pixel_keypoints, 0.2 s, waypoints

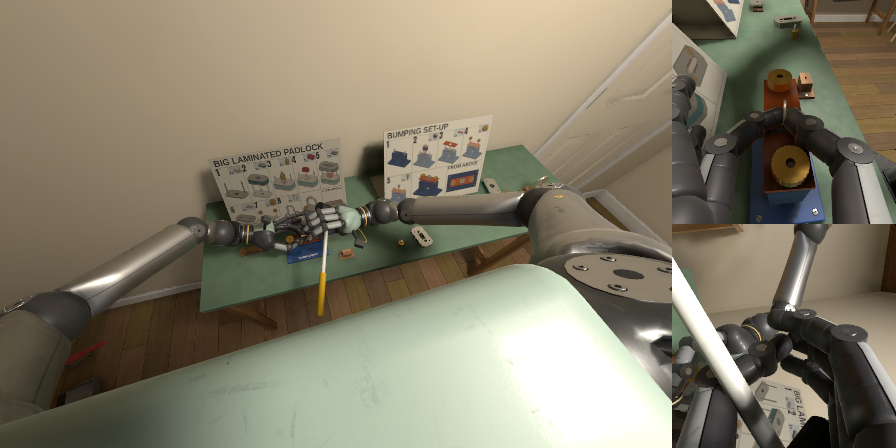R -75 19 607, -93 25 -27, 9 -56 -82, 0, tips 0 -2 140, 23 -3 141, 0 9 146, -23 3 143. L -117 42 733, 93 7 36, 12 87 -48, 0, tips 0 8 144, 23 -78 145, 0 -5 146, -23 -77 145. Base. Head -16 58. Camera 1601, 0 -52 -85

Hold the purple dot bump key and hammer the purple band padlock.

R512502544473520544473514546t500511493i500500500m500487495r500496498 L425511507464521501464513502t500482489i500500500m500533477r500501501 B500500500 E501500
